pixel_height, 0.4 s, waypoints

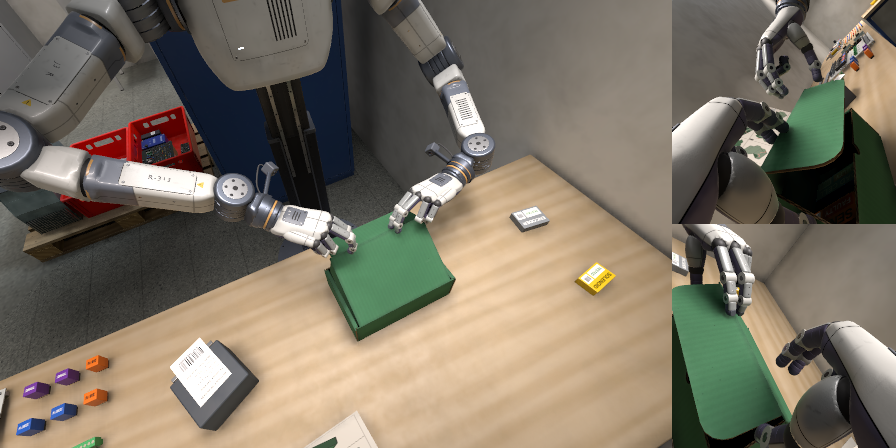R -60 541 351, 39 92 -11, 89 -40 -22, 58, tips 15 11 125, 23 83 126, 6 84 125, -10 41 66, -22 39 60. L 104 581 421, -42 76 -50, 67 63 39, 81, tips 14 1 124, 24 -97 125, 6 -93 125, -10 -41 63, -21 -40 57. Base. Camera 726, -8 79 60, 99 11 0

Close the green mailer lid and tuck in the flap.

R353234187516550528501t500499500i500500500m500500500r500500500l500500500 L408225144500500500498t501499500i499503501r500500501l500500501 B500500500
